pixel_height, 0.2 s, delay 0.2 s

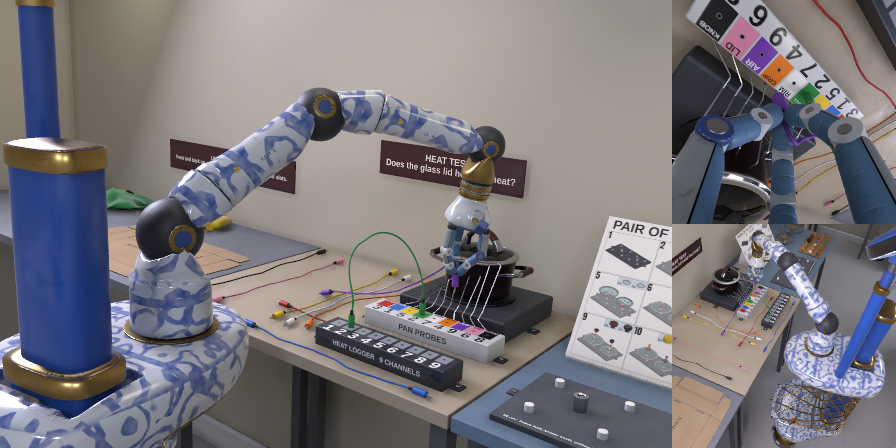R 258 429 1387, -13 99 6, -89 -15 42, 2, tips 0 -10 147, 7 5 148, -9 3 147. Base. Camera 590, 1 24 97, 100 -4 0

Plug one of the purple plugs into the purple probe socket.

R462291115499499499498t500507496i496494497m504496498 B500500500
